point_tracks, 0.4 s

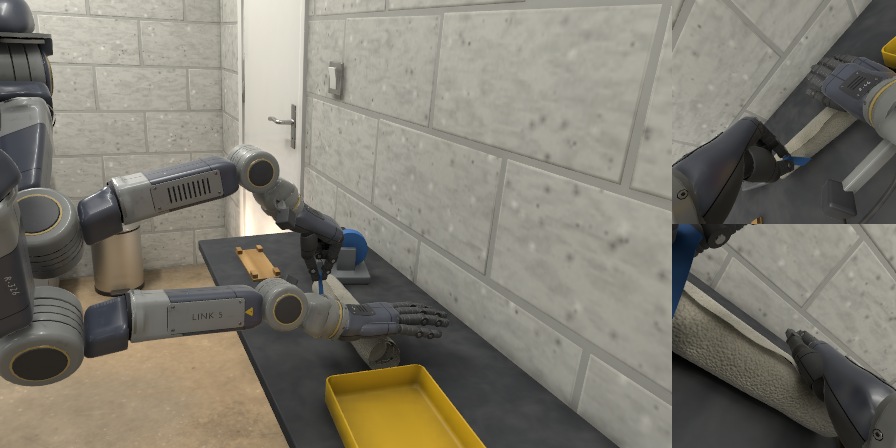R 91 218 888, 39 80 45, 85 -51 16, 28, tips 51 105 74, 27 143 97, 4 153 102, -18 145 97, -39 120 88. L -29 88 945, -6 87 49, -94 11 -31, 0, tips 15 -40 125, 16 -53 126, 6 -44 66, -10 -42 59, -22 -40 54. Base. Camera 483, 5 -95 -32
0: (363.1, 300.5, 0.833)
1: (377.7, 361.1, 0.884)
2: (401.6, 345.5, 0.891)
3: (0.051, 0.105, 0.074)
4: (0.027, 0.143, 0.097)
5: (0.004, 0.153, 0.102)
6: (-0.018, 0.145, 0.097)
7: (-0.039, 0.120, 0.088)
10: (321.8, 213.2, 0.886)
11: (313.3, 273.2, 0.942)
12: (324.0, 271.6, 0.948)
13: (0.015, -0.040, 0.125)
14: (0.016, -0.053, 0.126)
15: (0.006, -0.044, 0.066)
16: (-0.010, -0.042, 0.059)
17: (-0.022, -0.040, 0.054)
base: (0.000, 0.000, 0.000)

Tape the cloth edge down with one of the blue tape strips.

0: (363.6, 302.6, 0.834)
1: (378.3, 363.3, 0.884)
2: (402.2, 347.6, 0.891)
3: (0.052, 0.105, 0.074)
4: (0.027, 0.143, 0.096)
7: (-0.040, 0.123, 0.085)
10: (343.5, 216.4, 0.897)
11: (326.8, 274.1, 0.952)
12: (337.4, 273.5, 0.959)
13: (0.015, -0.049, 0.123)
14: (0.018, -0.044, 0.123)
17: (-0.021, -0.040, 0.055)
